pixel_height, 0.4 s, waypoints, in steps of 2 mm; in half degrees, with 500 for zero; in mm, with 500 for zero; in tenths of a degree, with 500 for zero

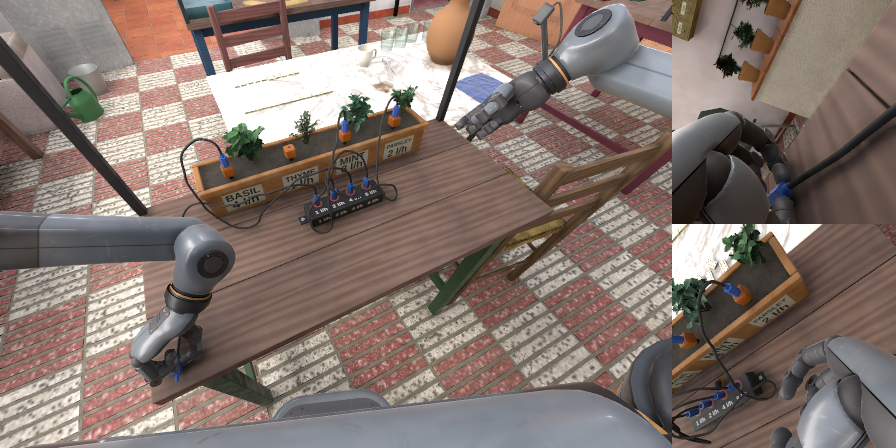R 254 326 481, -81 38 -45, 3 79 61, 13, tips 17 26 107, 26 67 109, 6 44 75, -13 40 66. L -271 528 86, 12 88 -45, 84 15 52, 2, tips 17 -32 106, 25 -56 108, 6 -44 72, -13 -40 64. Base. Camera 1331, 0 80 60, 100 0 0

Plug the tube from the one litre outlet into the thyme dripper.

R464126502t500500500i500500500m500500500r500500500 L175366405501500500498t501492498i499508496m500500495r500500495 B500500500
